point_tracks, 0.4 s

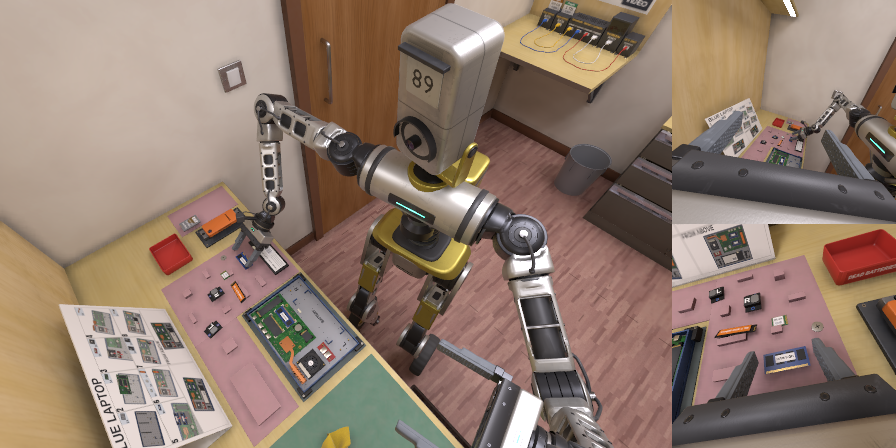R -312 104 1157, -55 79 26, -64 -60 47, 76. L 119 211 450, -81 -40 42, 58 -64 50, 110. Base. Camera 1020, -3 -60 -80
0: (259.3, 225.8, 1.126)
1: (249.0, 263.5, 1.134)
2: (234.3, 245.0, 1.179)
10: (522.8, 448.1, 0.400)
11: (447.3, 344.7, 0.482)
12: (402.7, 433.4, 0.417)
base: (0.000, 0.000, 0.000)

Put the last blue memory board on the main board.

0: (260.1, 229.1, 1.136)
1: (250.1, 266.6, 1.145)
2: (235.3, 248.3, 1.190)
10: (522.6, 448.3, 0.400)
11: (447.1, 344.9, 0.482)
12: (402.5, 433.5, 0.417)
